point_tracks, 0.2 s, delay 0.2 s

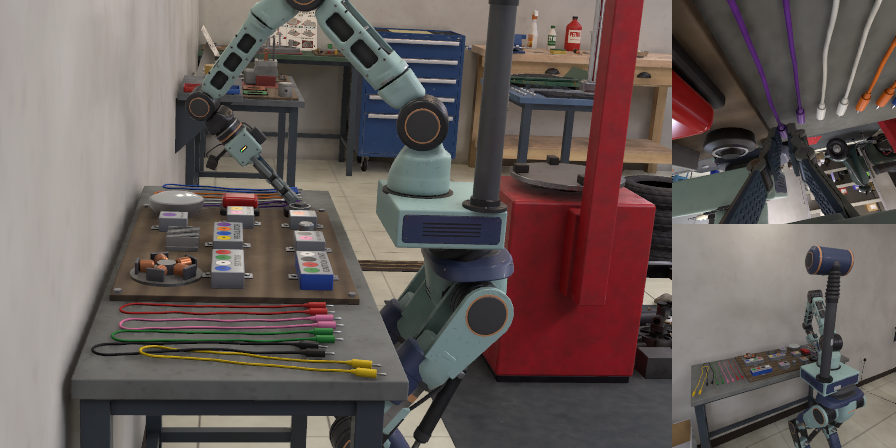R -108 -66 2228, 65 71 26, -14 -23 96, 10. Base. Camera 548, 5 -97 -25
0: (251.4, 155.0, 2.197)
1: (287.9, 195.2, 2.214)
2: (286.7, 192.4, 2.243)
base: (0.000, 0.000, 0.000)

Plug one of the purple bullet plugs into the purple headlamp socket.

0: (256.4, 118.9, 2.173)
1: (286.4, 164.6, 2.194)
2: (284.1, 164.1, 2.213)
